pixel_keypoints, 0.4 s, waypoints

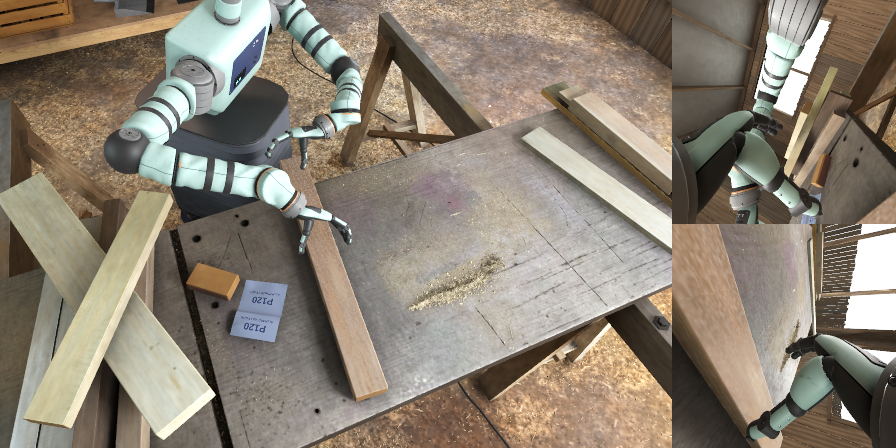R -25 52 1087, 18 94 30, 95 -24 18, 81, tips 13 -18 99, 18 93 102, 3 94 102. L -129 -161 1171, -44 88 17, 70 22 68, 81, tips 13 18 99, 18 -92 102, 3 -93 103. Camera 1002, 0 -58 -81

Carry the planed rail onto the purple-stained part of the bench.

Rt500503502i500501500m500500501 L459344499463412514428405529t500498501i500498499m500499500
